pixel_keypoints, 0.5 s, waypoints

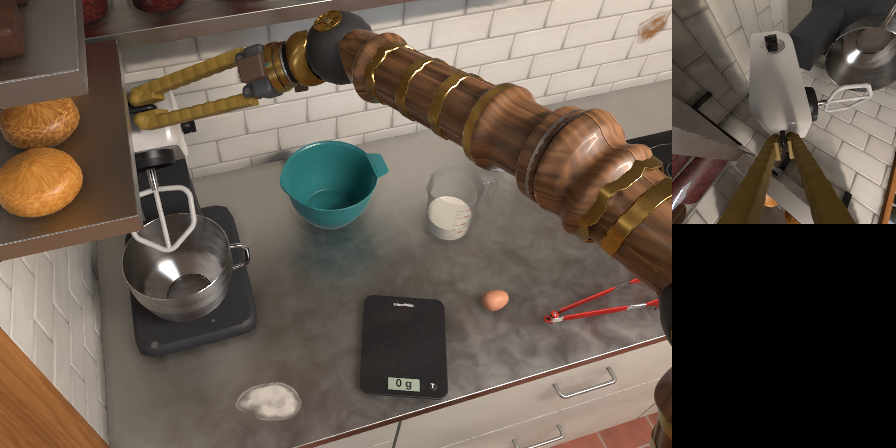R -287 -178 901, -92 18 34, 22 97 7, 9. Camera 1098, 1 -62 -79

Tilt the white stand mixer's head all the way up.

R378287497310311498314330497
